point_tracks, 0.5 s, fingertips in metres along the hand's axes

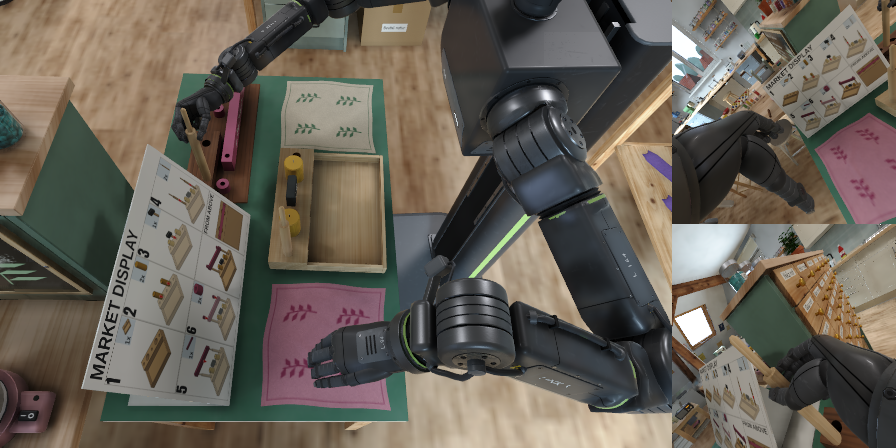R -297 -182 860, 9 95 -30, -99 7 -8, 14, tips 12 24 105, 20 50 106, 5 52 105, -8 33 50, -18 33 45. L 24 169 545, -4 47 88, 100 -4 6, 81, tips 13 10 103, 18 -89 104, 3 -90 105, -11 -90 102, -24 -88 86. Base. Camera 1644, 4 -47 -88
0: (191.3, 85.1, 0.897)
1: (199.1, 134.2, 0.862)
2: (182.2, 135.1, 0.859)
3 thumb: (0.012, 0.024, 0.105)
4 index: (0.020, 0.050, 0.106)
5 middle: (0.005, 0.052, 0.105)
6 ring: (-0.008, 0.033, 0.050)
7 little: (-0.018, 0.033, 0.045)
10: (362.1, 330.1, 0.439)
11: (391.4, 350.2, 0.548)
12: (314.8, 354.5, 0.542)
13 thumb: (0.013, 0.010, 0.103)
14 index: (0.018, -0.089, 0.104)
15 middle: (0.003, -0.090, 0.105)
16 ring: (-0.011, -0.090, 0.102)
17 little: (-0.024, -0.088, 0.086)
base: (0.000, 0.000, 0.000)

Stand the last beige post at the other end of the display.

0: (229.6, 75.0, 0.911)
1: (238.4, 122.4, 0.876)
2: (228.7, 123.3, 0.874)
3 thumb: (0.015, 0.047, 0.097)
4 index: (0.018, 0.038, 0.101)
5 middle: (0.004, 0.042, 0.101)
6 ring: (-0.008, 0.034, 0.048)
7 little: (-0.017, 0.034, 0.043)
10: (362.3, 330.0, 0.439)
11: (391.6, 350.1, 0.548)
12: (314.9, 354.4, 0.542)
